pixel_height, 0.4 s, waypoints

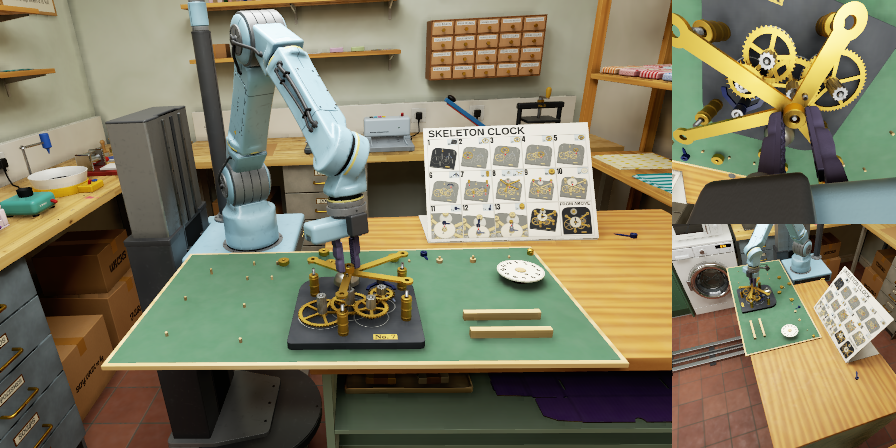R 13 362 705, 7 99 -12, -88 0 -47, 19. Base. Camera 482, -2 38 93, 100 5 0

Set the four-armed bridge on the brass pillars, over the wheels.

R352265111500500500481 B500500500
